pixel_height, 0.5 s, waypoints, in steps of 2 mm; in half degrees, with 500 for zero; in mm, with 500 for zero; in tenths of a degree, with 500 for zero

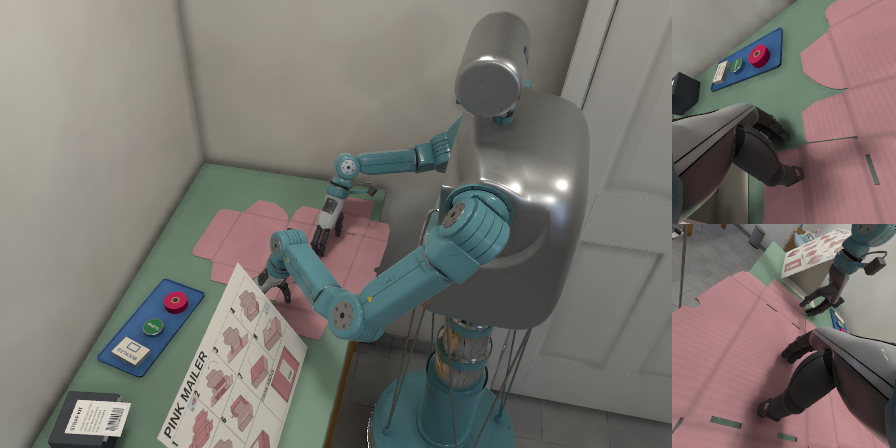R -2 1248 1261, -1 100 -1, -53 -1 -85, 77, tips 15 2 124, 21 94 126, 4 93 126. L -136 1242 1032, 30 95 7, 93 -31 22, 45, tips 15 -17 125, 21 -77 126, 4 -77 125. Base. Camera 2085, 1 68 73, 100 -1 0

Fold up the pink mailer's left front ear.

R328243416501488498497t500502500i500497501m500500499 L286308420500489500500t500500500i500500500m500500500 B500500500
